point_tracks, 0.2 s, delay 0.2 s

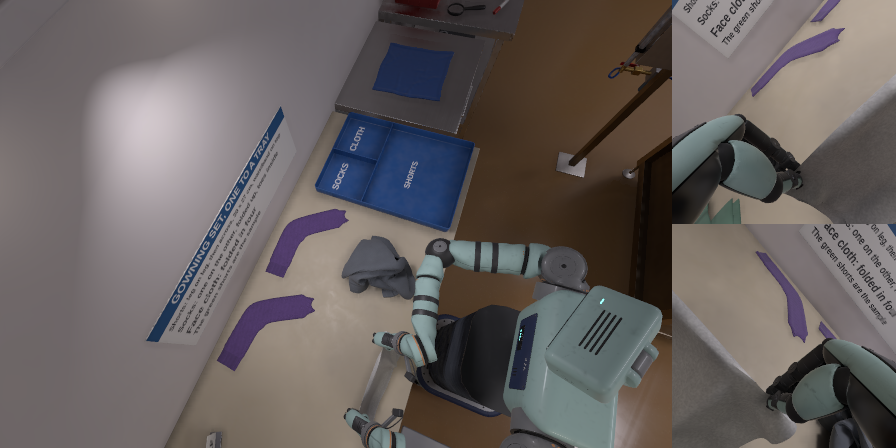R 148 379 1027, 10 38 92, -92 -31 22, 0, tips 12 35 104, 18 42 106, 3 40 105. L 63 568 958, 10 39 92, 92 31 -23, 0, tips 12 -32 104, 18 -42 105, 3 -43 106. Base. Camera 1213, -10 -38 -92
0: (382.7, 339.4, 0.917)
1: (384.2, 342.5, 1.025)
2: (378.2, 340.0, 1.030)
3: (0.012, 0.035, 0.104)
4: (0.018, 0.042, 0.106)
5: (0.003, 0.040, 0.105)
10: (354.4, 420.6, 0.848)
11: (359.2, 414.8, 0.956)
12: (353.0, 411.9, 0.960)
13: (0.012, -0.032, 0.104)
14: (0.018, -0.042, 0.105)
15: (0.003, -0.043, 0.106)
base: (0.000, 0.000, 0.000)

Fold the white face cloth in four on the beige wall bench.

0: (372.7, 335.5, 0.945)
1: (375.1, 338.9, 1.053)
2: (369.3, 336.6, 1.058)
3: (0.020, 0.073, 0.077)
4: (0.014, 0.013, 0.087)
5: (0.005, 0.028, 0.096)
10: (345.0, 414.7, 0.874)
11: (350.6, 409.8, 0.982)
12: (344.6, 407.0, 0.986)
13: (0.019, -0.071, 0.078)
14: (0.014, -0.013, 0.087)
15: (0.005, -0.027, 0.096)
